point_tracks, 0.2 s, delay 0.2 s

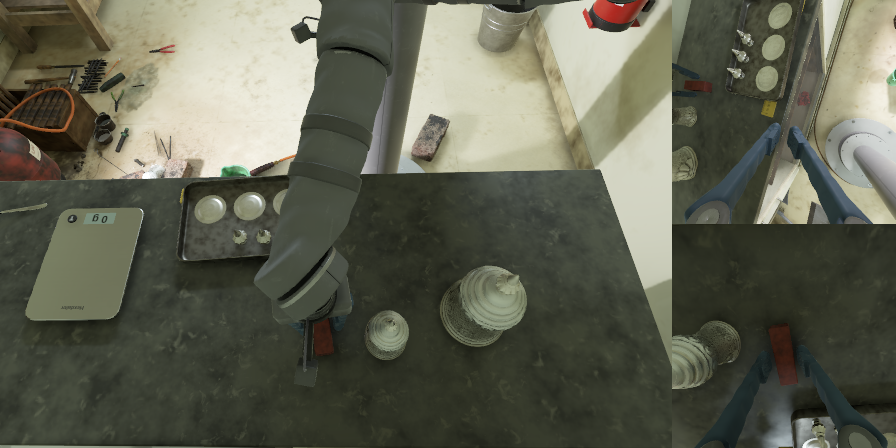R -26 159 625, 4 44 90, -99 15 -2, 40. L 0 -183 726, -20 77 61, -10 -63 77, 12. Camera 1523, -4 -44 -90
0: (312.3, 301.7, 0.517)
1: (337.5, 317.5, 0.626)
2: (301.1, 323.1, 0.624)
10: (348.9, 61.9, 0.653)
11: (334.2, 123.0, 0.739)
12: (335.9, 130.4, 0.714)

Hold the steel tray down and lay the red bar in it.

0: (312.9, 303.4, 0.530)
1: (337.4, 319.1, 0.638)
2: (301.8, 324.8, 0.636)
10: (348.9, 62.0, 0.653)
11: (334.2, 123.0, 0.739)
12: (335.9, 130.5, 0.714)
